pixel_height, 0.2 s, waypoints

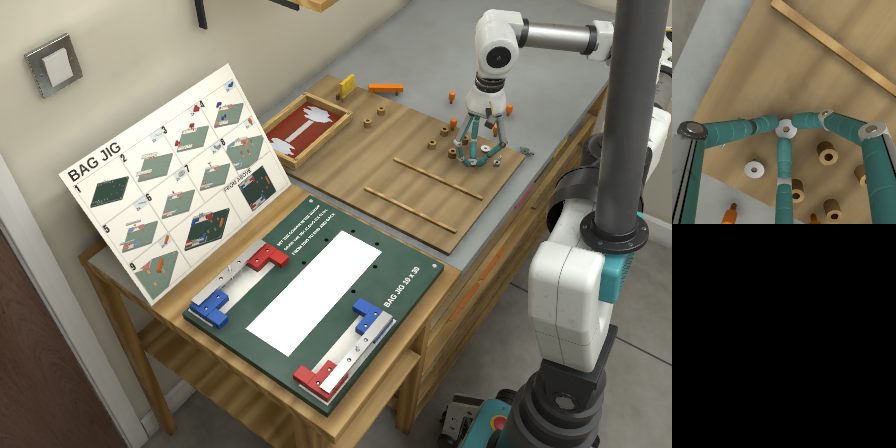R 308 974 1100, 0 100 -1, -84 0 54, 17, tips 0 -13 200, 13 8 200, -14 8 200. Base. Camera 1004, -1 73 68, 100 1 0

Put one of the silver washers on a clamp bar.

R473159030500500500484t500506497i492495497m507496497 B500500500
